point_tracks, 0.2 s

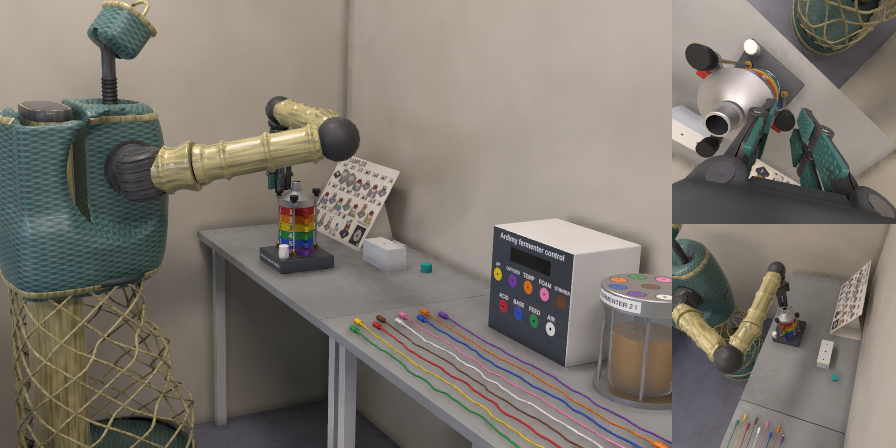R -177 -126 2798, -2 97 23, -75 -16 64, 30. Base. Camera 780, 2 -97 -23
0: (278.7, 144.8, 2.770)
1: (284.2, 183.9, 2.782)
2: (272.9, 181.8, 2.813)
base: (0.000, 0.000, 0.000)

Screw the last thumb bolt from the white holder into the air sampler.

0: (278.7, 145.1, 2.770)
1: (282.6, 183.9, 2.786)
2: (274.7, 182.4, 2.808)
